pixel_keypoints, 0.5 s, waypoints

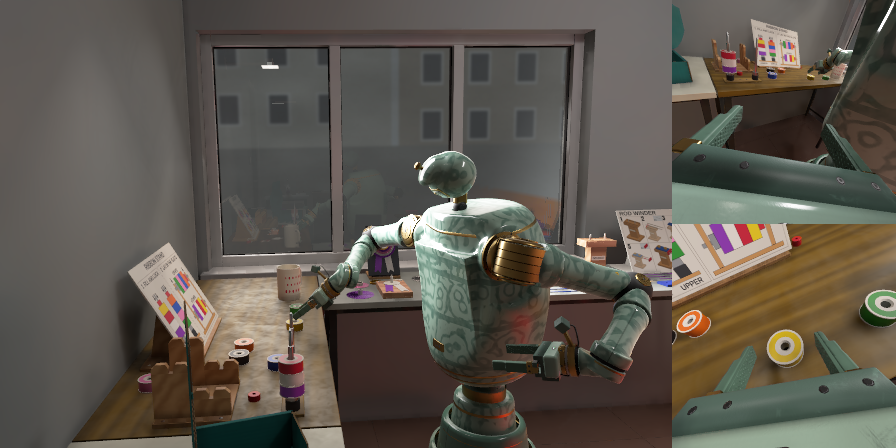R -122 299 1749, -76 61 23, 18 -14 97, 82. L 388 304 1176, -84 9 54, 53 -9 84, 110. Base. Camera 1419, -2 -99 -14

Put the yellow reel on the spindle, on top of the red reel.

R484618504454655504462641503 L723700500 B500500500
